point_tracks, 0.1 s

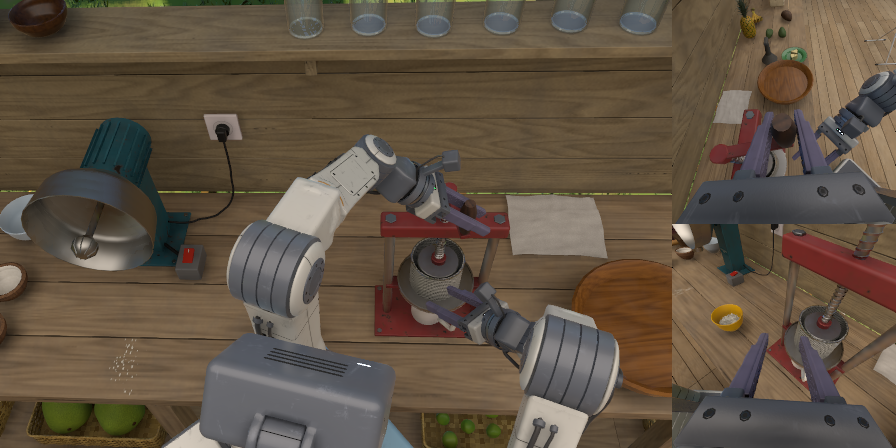R 204 144 1141, -49 -20 85, 79 -50 34, 44. L 243 -6 1008, 80 35 49, 3 79 -61, 28. Camera 1292, -5 -61 -79
0: (486.1, 319.6, 1.040)
1: (429.5, 307.5, 1.130)
2: (453.9, 289.3, 1.152)
10: (427.4, 192.7, 0.949)
11: (481.3, 230.7, 0.994)
12: (476.2, 208.4, 1.023)

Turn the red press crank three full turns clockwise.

0: (485.6, 319.5, 1.040)
1: (429.1, 307.3, 1.131)
2: (453.6, 289.2, 1.152)
10: (385.3, 191.2, 0.955)
11: (440.2, 225.3, 1.005)
12: (436.5, 208.2, 1.027)
